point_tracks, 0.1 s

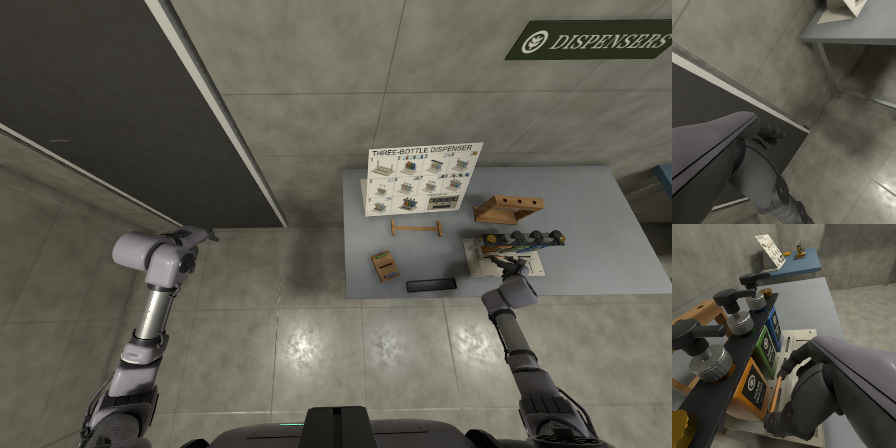R 622 133 849, -10 -37 92, 97 16 17, 30, tips 16 14 124, 23 72 126, 5 45 63, -12 43 56, -28 40 51. L -410 90 691, -22 56 80, -24 77 -60, 96, tips 15 12 123, 26 -105 124, 5 -106 125, -16 -106 122, -40 -102 103. Base. Camera 917, 0 -36 -93
0: (527.4, 276.9, 0.738)
1: (493.6, 257.3, 0.845)
2: (504.7, 259.0, 0.853)
3: (0.016, 0.014, 0.124)
4: (0.023, 0.072, 0.126)
5: (0.005, 0.045, 0.063)
6: (-0.012, 0.043, 0.056)
7: (-0.028, 0.040, 0.051)
10: (190.2, 231.7, 0.595)
11: (190.3, 268.9, 0.656)
12: (212.5, 237.1, 0.726)
13: (0.015, 0.012, 0.123)
14: (0.026, -0.105, 0.124)
15: (0.005, -0.106, 0.125)
16: (-0.016, -0.106, 0.122)
17: (-0.040, -0.102, 0.103)
base: (0.000, 0.000, 0.000)

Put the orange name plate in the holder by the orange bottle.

0: (527.3, 276.9, 0.739)
1: (495.2, 257.6, 0.847)
2: (502.9, 258.8, 0.853)
3: (0.019, 0.036, 0.120)
4: (0.021, 0.052, 0.120)
6: (-0.012, 0.042, 0.056)
7: (-0.027, 0.040, 0.051)
10: (190.2, 231.7, 0.595)
11: (190.3, 268.9, 0.656)
12: (212.5, 237.1, 0.725)
